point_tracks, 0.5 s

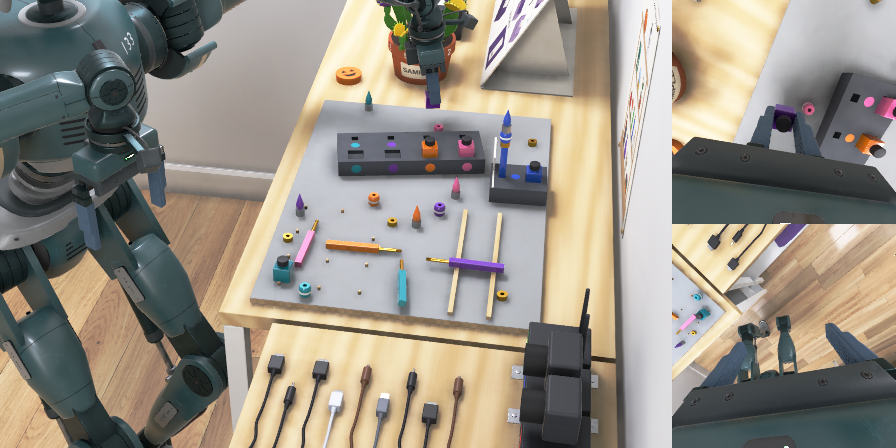R -281 -8 1497, 1 81 59, -60 48 -64, 110. L 190 -254 2178, 15 79 59, 5 59 -80, 27. Base. Camera 1967, -1 -81 -59
0: (113.8, 140.6, 1.426)
1: (159.3, 194.5, 1.539)
2: (88.8, 240.4, 1.455)
10: (427.0, 37.3, 2.107)
11: (434.4, 98.3, 2.159)
12: (431.5, 86.3, 2.196)
base: (0.000, 0.000, 0.000)

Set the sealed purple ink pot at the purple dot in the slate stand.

0: (113.7, 140.7, 1.426)
1: (159.2, 194.6, 1.538)
2: (88.7, 240.5, 1.455)
10: (399.2, 61.6, 2.012)
11: (406.4, 121.1, 2.075)
12: (405.6, 115.5, 2.091)
